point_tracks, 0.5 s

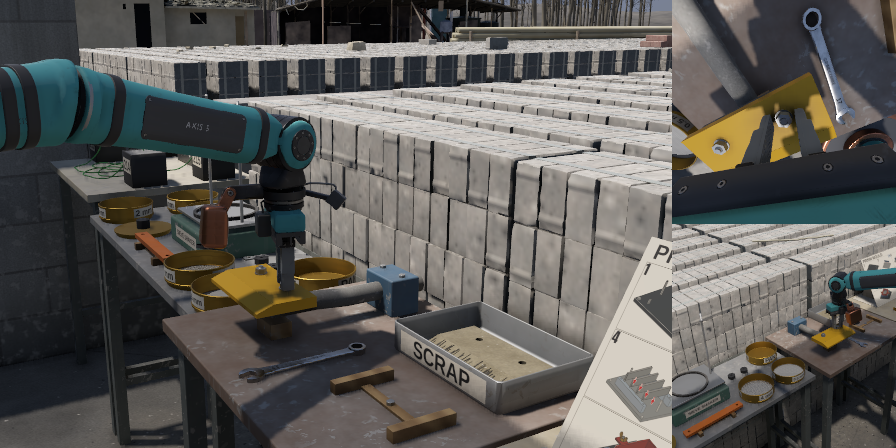R -82 89 1237, 0 97 26, 24 25 -94, 28. Camera 511, -1 -97 -25
0: (283.0, 206.2, 1.206)
1: (281.9, 273.5, 1.259)
2: (287.2, 282.7, 1.214)

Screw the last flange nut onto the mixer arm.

0: (283.1, 206.1, 1.207)
1: (282.5, 276.1, 1.246)
2: (286.5, 279.8, 1.228)
